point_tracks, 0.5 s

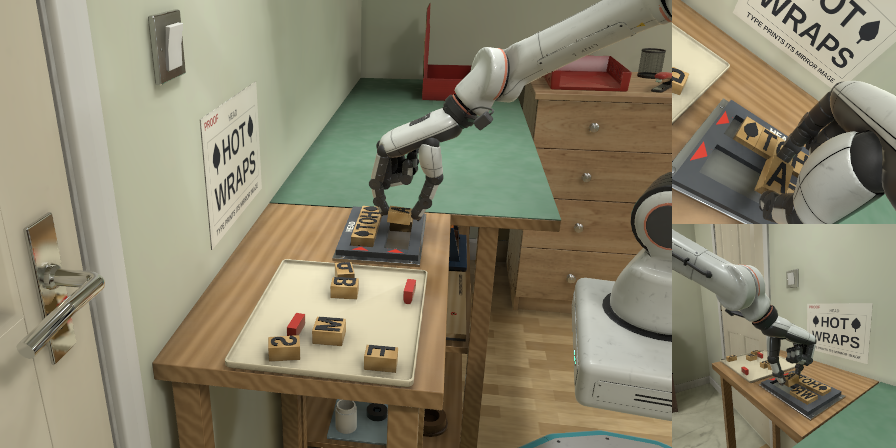R 119 -30 1226, -8 91 40, -98 -15 15, 22, tips 22 36 176, 22 95 178, 9 63 89, -15 60 80, -31 59 72. Base. Camera 1320, -1 -92 -39
0: (407.1, 144.5, 1.178)
1: (410.4, 208.3, 1.223)
2: (388.1, 205.0, 1.229)
3: (0.022, 0.036, 0.176)
4: (0.022, 0.095, 0.178)
5: (0.009, 0.063, 0.089)
6: (-0.015, 0.060, 0.080)
7: (-0.031, 0.059, 0.072)
base: (0.000, 0.000, 0.000)

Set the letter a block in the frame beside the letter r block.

0: (407.2, 148.2, 1.178)
1: (405.9, 210.7, 1.227)
2: (391.8, 208.5, 1.231)
3: (0.022, 0.043, 0.175)
4: (0.023, 0.088, 0.177)
5: (0.009, 0.064, 0.089)
6: (-0.015, 0.060, 0.079)
7: (-0.030, 0.059, 0.072)
